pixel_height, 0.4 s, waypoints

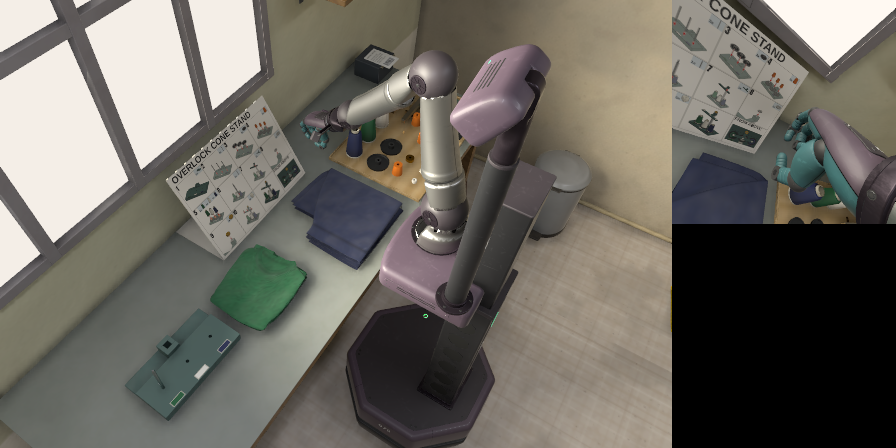R -59 1154 1193, -9 99 11, -70 -14 70, 11, tips 18 29 106, 17 65 108, 7 44 74, -10 40 66, -21 39 59. Base. Camera 1363, 1 79 61, 100 -1 0

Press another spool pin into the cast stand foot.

R361128204492540497500t500499501i500500500m500500499r500500500l500501499
